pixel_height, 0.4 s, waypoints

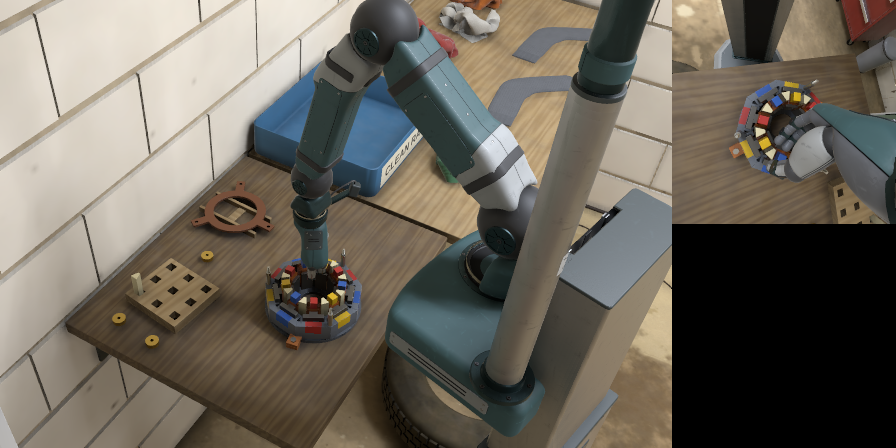R 11 1112 1091, -5 80 60, 5 61 -79, 25, tips 15 27 125, 24 67 125, 6 67 125. Base. Camera 1214, 3 68 73, 100 -5 0

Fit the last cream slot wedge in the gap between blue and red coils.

R289246129500556502501t500501500i500501500m500500500 B500500500
